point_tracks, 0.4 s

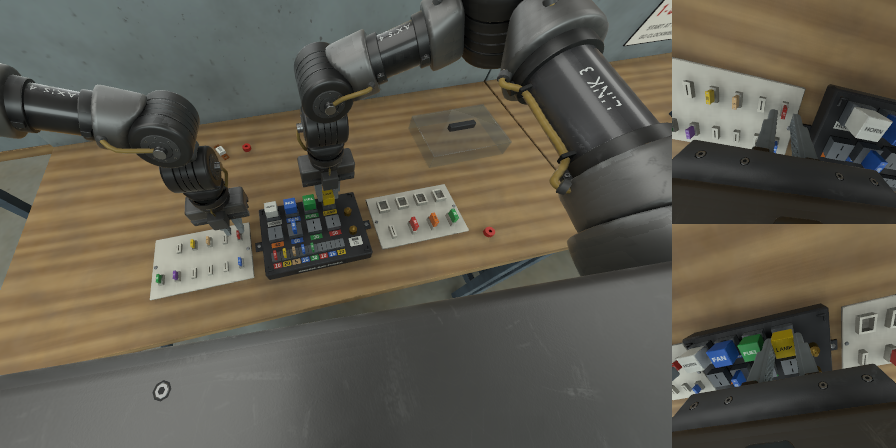R -20 -71 639, 0 48 88, 97 -20 11, 27. L -239 11 625, 0 48 88, 98 -19 11, 19. Base. Camera 604, 0 -48 -88
0: (325.0, 158.7, 0.533)
1: (317.0, 195.0, 0.636)
2: (336.1, 191.4, 0.641)
10: (212.6, 198.6, 0.520)
11: (241.5, 225.9, 0.627)
12: (224.6, 229.1, 0.622)
base: (0.000, 0.000, 0.000)

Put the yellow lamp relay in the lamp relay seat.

0: (325.5, 165.4, 0.551)
1: (323.1, 198.8, 0.655)
2: (331.1, 197.2, 0.657)
10: (212.8, 198.4, 0.520)
11: (241.7, 225.8, 0.627)
12: (224.7, 229.0, 0.623)
